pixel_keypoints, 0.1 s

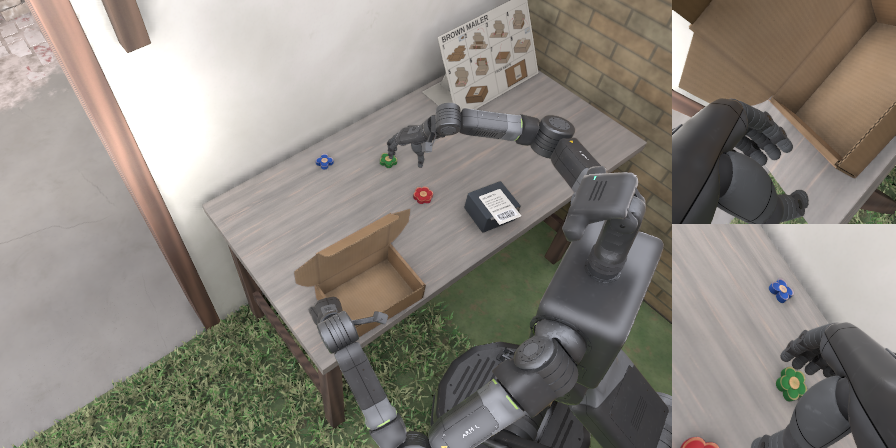R 216 -201 1672, 3 59 81, -89 -36 29, 80, tips 15 -1 124, 21 94 126, 4 94 126, -13 95 122, -27 95 107. L -3 254 1347, 3 58 81, 26 78 -57, 40, tips 15 -19 124, 21 -74 125, 4 -74 126, -12 -75 121, -28 -77 109. Base. Camera 2153, -3 -58 -81

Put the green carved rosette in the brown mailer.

R561354532571403530548386531t500500500i500500500m500500500r500500500l500501500 L496617500501668498495632501t500500500i500500500m500500500r500501500l500499500 B500500500
